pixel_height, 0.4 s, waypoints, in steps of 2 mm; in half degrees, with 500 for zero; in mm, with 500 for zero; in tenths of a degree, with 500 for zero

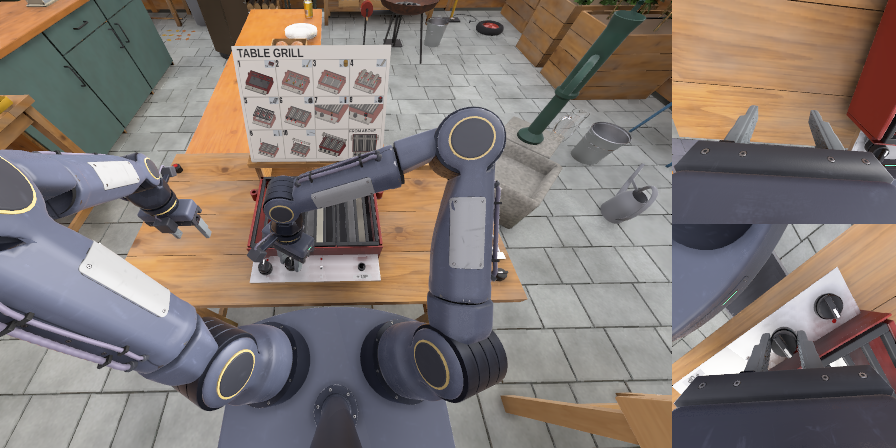R -115 571 237, -8 98 -15, -88 0 48, 34. L -385 553 314, 0 100 0, 100 0 2, 68. Base. Camera 1504, 0 85 53, 100 0 0

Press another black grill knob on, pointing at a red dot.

R291265456500500500491 L191232475500500500500 B500500500
